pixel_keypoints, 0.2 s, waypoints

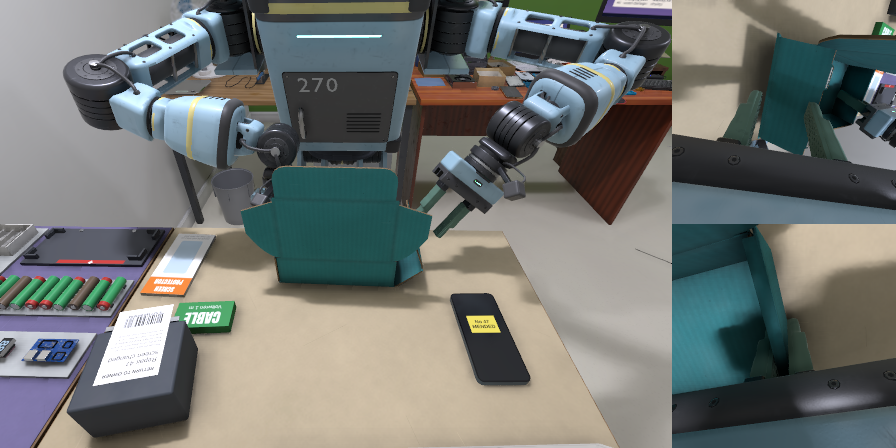R -100 49 704, 0 90 44, -100 -2 6, 9. L 172 -2 637, -59 73 35, -80 -50 -33, 46. Base. Camera 1293, -1 -79 -62

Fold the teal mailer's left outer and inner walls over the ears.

R446454502456537503445536502 L621427512556483505591519516 B500500500
